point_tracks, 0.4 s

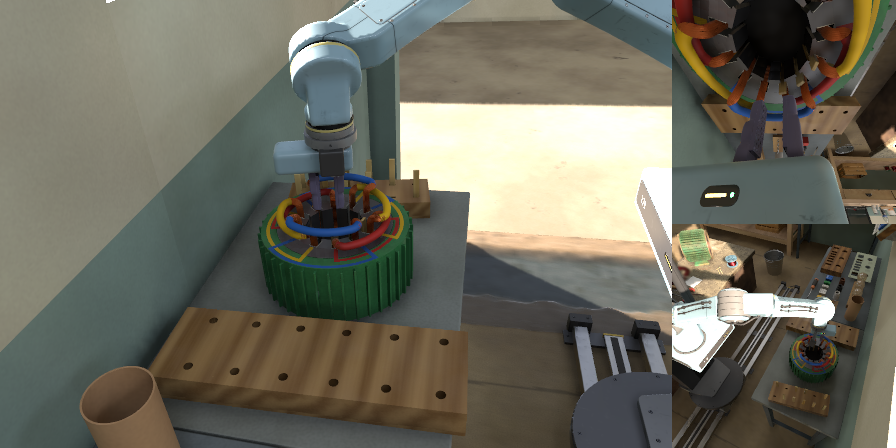R -1 -36 778, 7 83 55, 100 -7 -2, 20. Base. Camera 561, -8 -83 -55
0: (328.1, 119.0, 0.712)
1: (320.2, 198.8, 0.779)
2: (348.3, 196.8, 0.778)
base: (0.000, 0.000, 0.000)

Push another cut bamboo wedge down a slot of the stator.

0: (323.7, 88.1, 0.796)
1: (316.8, 162.3, 0.863)
2: (343.2, 160.9, 0.861)
